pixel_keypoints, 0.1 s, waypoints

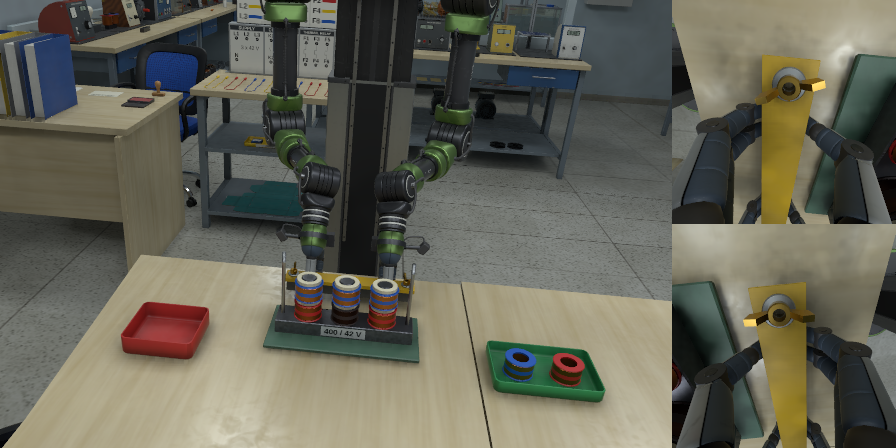R -55 134 1364, -5 89 46, 10 -45 89, 26, tips 0 -22 145, 12 21 147, -12 21 146. L 113 150 1354, -5 89 46, -10 45 -89, 26, tips 0 22 145, 12 -21 147, -12 -21 147. Base. Camera 1491, 5 -91 -42

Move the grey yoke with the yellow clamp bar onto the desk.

R477528508474602511476591501t500520492i500483494m500484494 L552539507547613511548602501t500479492i500517493m500517493 B500500500
